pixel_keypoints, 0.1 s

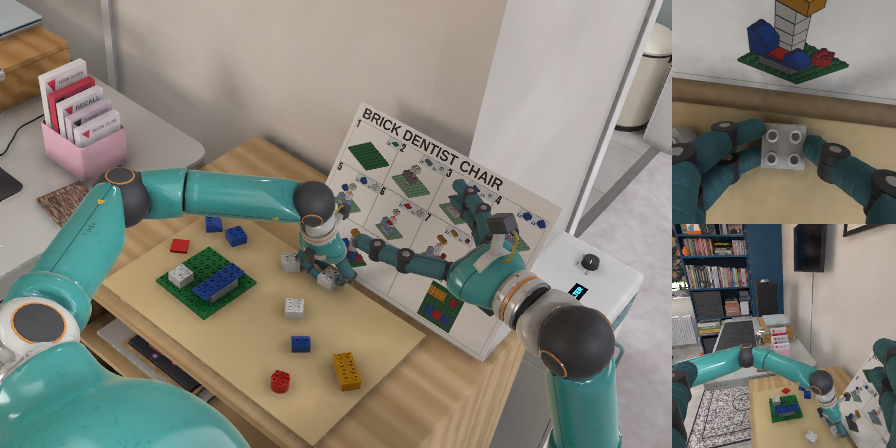R 92 -5 977, -62 -52 59, 79 -38 49, 126, tips 0 -75 146, 12 74 147, -12 74 147. L -12 92 1560, 10 53 84, 81 44 -38, 26, tips 0 22 144, 12 -22 146, -12 -22 146. Base. Camera 1140, 9 -74 -67

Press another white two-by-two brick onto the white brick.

R654578500t500500500 L485516495499572497485561493t500473488i500522492m500522492 B500500500
